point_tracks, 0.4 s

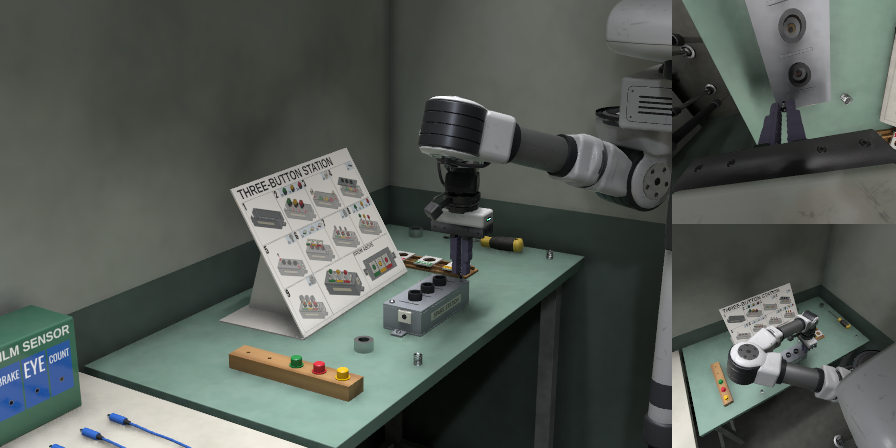R 244 85 1842, 2 96 28, -83 -14 54, 9. Camera 675, -1 -96 -28
0: (461.0, 207.4, 1.808)
1: (466.8, 267.9, 1.834)
2: (453.4, 265.4, 1.850)

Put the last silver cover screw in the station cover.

0: (461.7, 209.5, 1.811)
1: (465.0, 269.6, 1.839)
2: (455.8, 267.9, 1.849)
